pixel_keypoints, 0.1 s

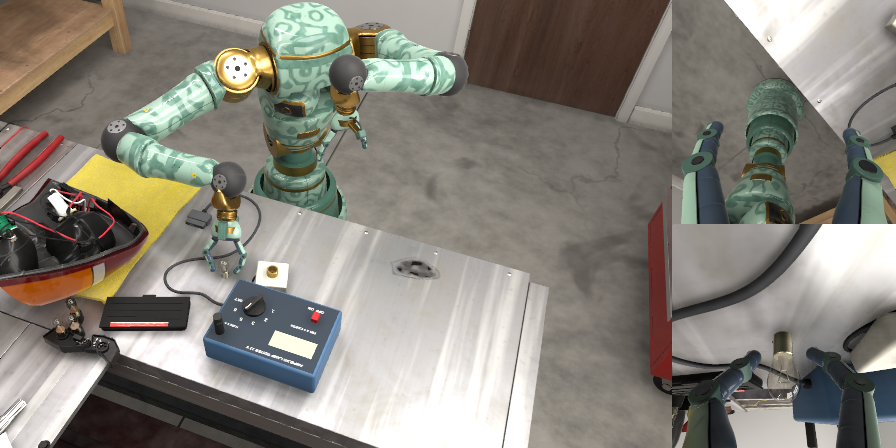R -212 85 1145, -8 97 25, 100 9 -3, 32, tips 0 -22 96, 0 21 97. L 13 -142 1167, -5 69 73, -90 28 -33, 83, tips 0 50 96, 0 -49 97. Camera 919, 5 -69 -72

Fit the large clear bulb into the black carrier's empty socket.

R391474500377563500400567500t500504500i500495500 L509313500481400500529380500
